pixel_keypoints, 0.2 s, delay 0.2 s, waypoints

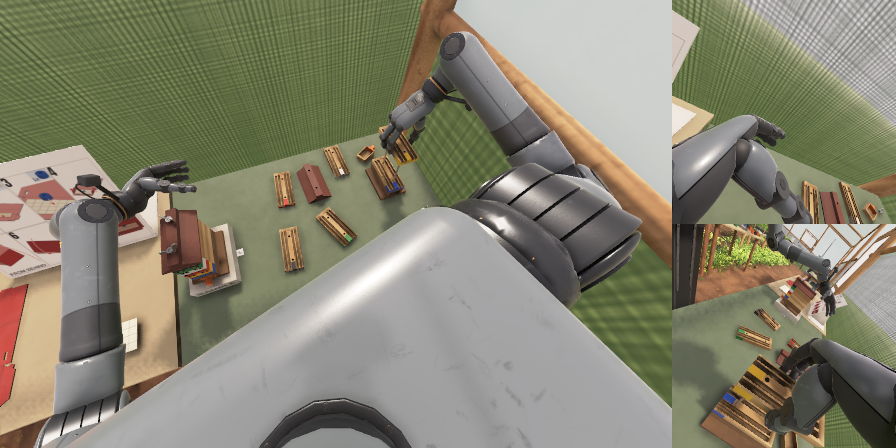R 185 -231 648, 0 42 91, -93 32 -15, 53, tips 17 11 124, 27 81 125, 6 81 125, -13 42 57. L -392 -123 586, 80 -24 55, 56 61 -56, 96, tips 17 13 122, 29 -106 123, 6 -107 125, -18 -107 121. Base. Camera 692, 0 -42 -91

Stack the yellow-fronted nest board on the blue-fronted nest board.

R574329513571379509553387513t501514499i499493499m500493499r500499501 L290438501 B500500499
